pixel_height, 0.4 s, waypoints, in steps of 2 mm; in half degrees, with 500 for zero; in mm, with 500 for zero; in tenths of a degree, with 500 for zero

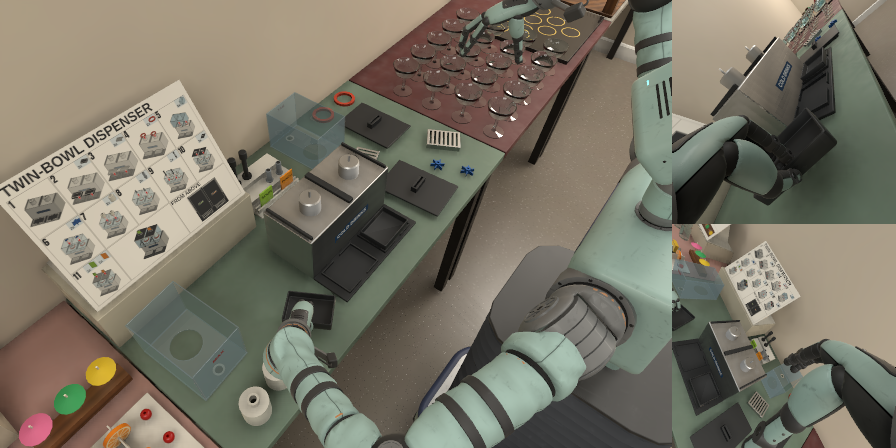R 286 484 780, 0 100 0, -97 0 25, 81, tips 13 -10 103, 18 89 104, 3 90 105. L -58 945 474, 1 97 23, -6 23 -97, 0, tips 13 -32 103, 18 -43 105, 3 -44 105. Base. Camera 1807, 1 78 62, 100 -1 0

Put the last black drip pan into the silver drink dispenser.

R490053662500500500500t500500500i500500500m500500500 L316262502500464499501t501492497i499506497m500502499 B500500500
